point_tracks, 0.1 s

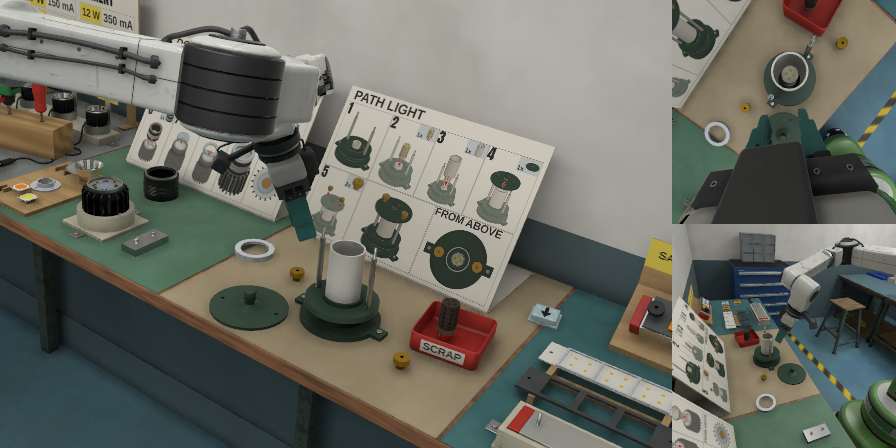R -51 0 1210, 24 84 48, 23 44 -87, 40. Camera 1552, 10 -89 -44
0: (280.1, 153.8, 1.152)
1: (298.0, 214.8, 1.236)
2: (305.5, 232.0, 1.184)

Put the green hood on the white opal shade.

0: (250.5, 170.2, 1.159)
1: (265.6, 228.3, 1.247)
2: (277.1, 245.5, 1.199)
